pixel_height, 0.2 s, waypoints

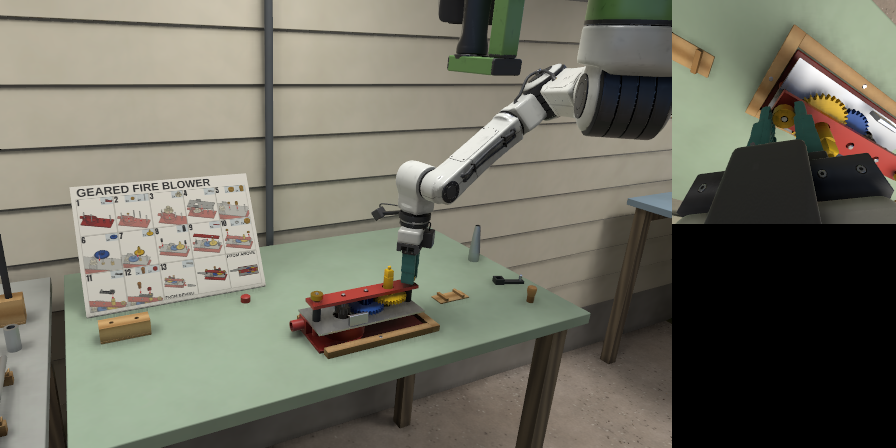R 186 500 1083, 0 100 0, -35 0 -94, 26. Base. Camera 609, 1 33 94, 100 -4 0

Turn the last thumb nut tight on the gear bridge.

R409274108500554500488 B500500500
